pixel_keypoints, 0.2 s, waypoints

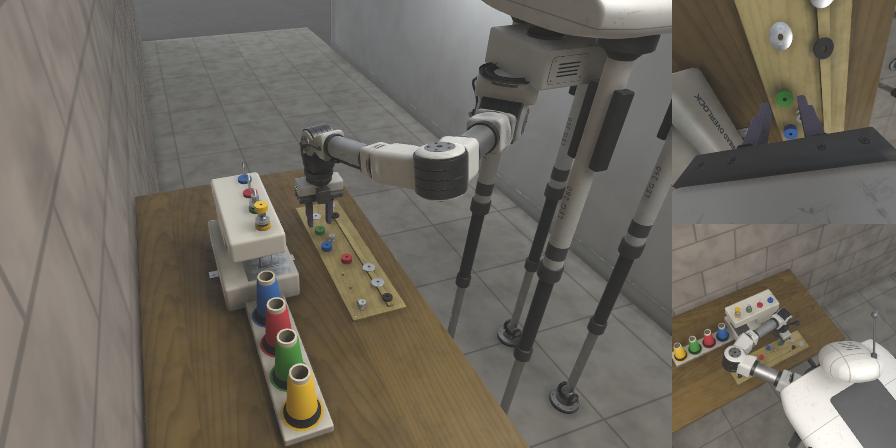R -42 -10 1256, -1 81 58, 94 -19 27, 37. Base. Camera 775, 0 -81 -58

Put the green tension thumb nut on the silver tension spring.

R482435503472498503493492503 B500500500
